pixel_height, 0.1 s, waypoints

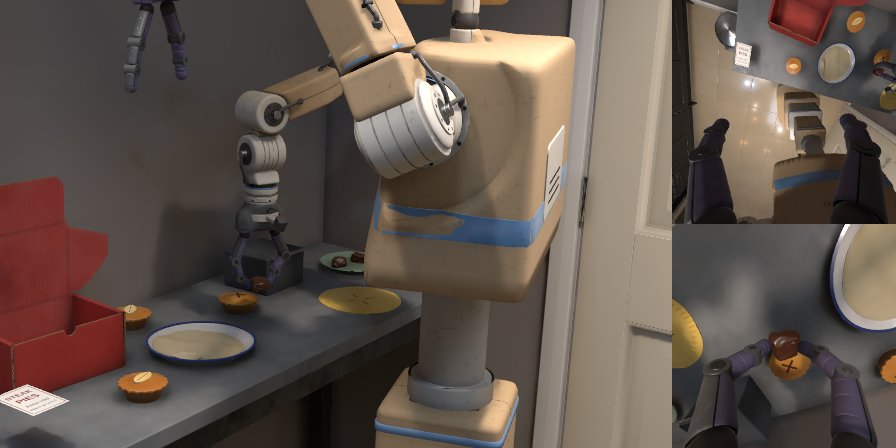R -119 605 1862, 0 100 0, -88 0 -48, 28, tips 0 -22 146, 0 23 146. L -233 188 1449, -1 100 0, 30 0 95, 126, tips 0 75 146, 0 -74 147. Base. Camera 681, 1 26 97, 100 -3 0

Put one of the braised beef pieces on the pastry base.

R239288075500502500486t500500500i500498499 L156075493499500499500 B500499500
